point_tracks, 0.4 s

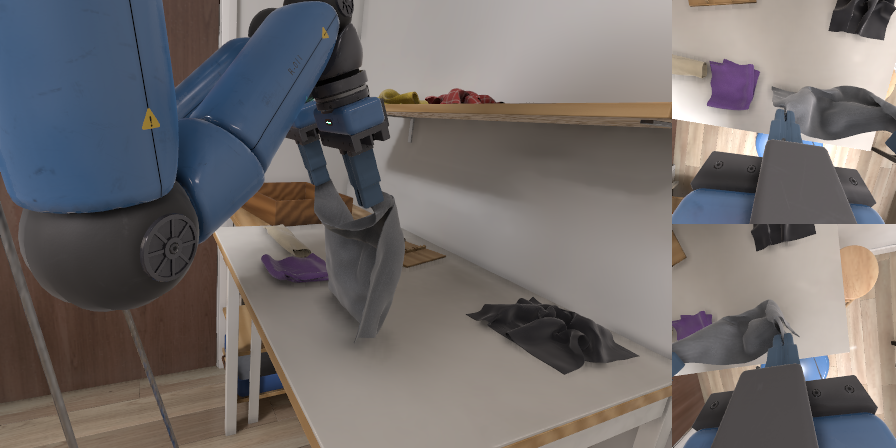R 44 -38 515, 29 87 40, 42 26 -87, 3. L -29 -82 667, 28 87 41, 42 27 -87, 2. Base. Camera 336, 8 -96 -25
0: (343.0, 104.1, 0.467)
1: (364.0, 192.6, 0.525)
2: (372.5, 196.0, 0.506)
10: (295.6, 105.3, 0.618)
11: (320.6, 176.0, 0.658)
12: (315.6, 173.9, 0.677)
base: (0.000, 0.000, 0.000)

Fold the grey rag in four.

0: (342.1, 107.7, 0.463)
1: (363.5, 196.6, 0.521)
2: (371.7, 200.0, 0.502)
10: (292.2, 105.1, 0.623)
11: (318.0, 175.1, 0.661)
12: (313.2, 173.2, 0.681)
